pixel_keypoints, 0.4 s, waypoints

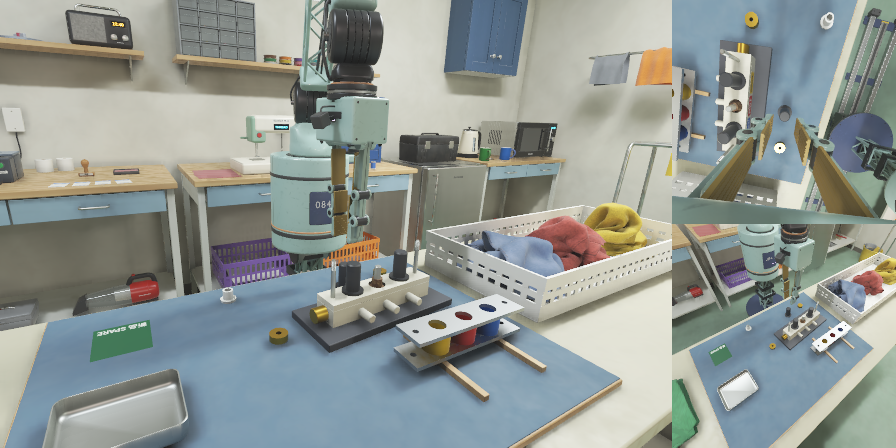R 22 5 725, -3 96 28, -57 -24 79, 40. Base. Camera 354, 3 -96 -29

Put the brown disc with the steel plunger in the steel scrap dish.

R525392432531495439514485435 B500500500
